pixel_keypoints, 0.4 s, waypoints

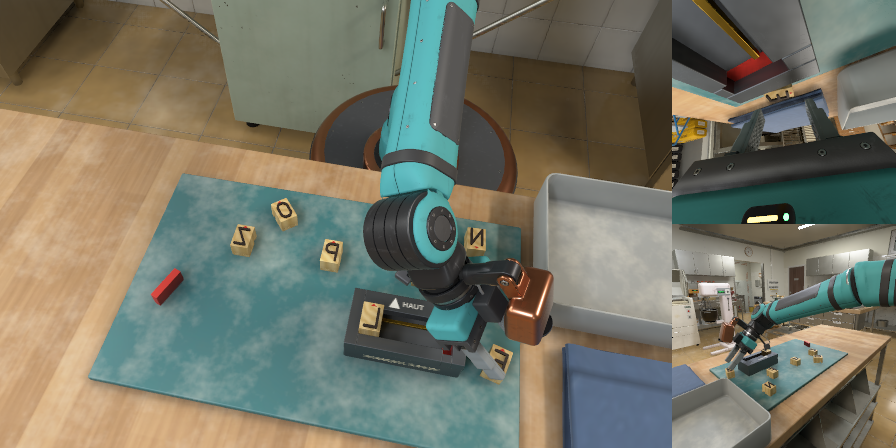R 215 161 709, 59 68 43, 46 -72 51, 58. Camera 745, 1 -57 -82

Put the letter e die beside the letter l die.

R616616531651737530669663528
